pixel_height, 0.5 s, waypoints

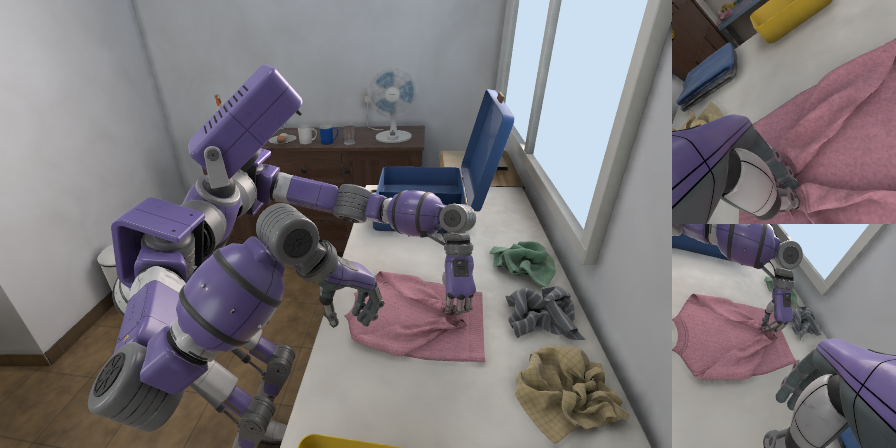R -16 467 504, -8 100 -4, 88 9 46, 31, tips 15 24 125, 21 70 125, 4 70 125, -12 70 121. L 233 664 725, 1 99 13, 8 -13 99, 0, tips 16 -38 125, 22 -52 126, 3 -48 125, -13 -48 122. Base. Camera 690, -4 49 87, 100 7 0

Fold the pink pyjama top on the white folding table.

R346314223500500500501t500500500i500500500m500500500r500500500 L450307026500500500530t499515499i499483499m501479499r500479499
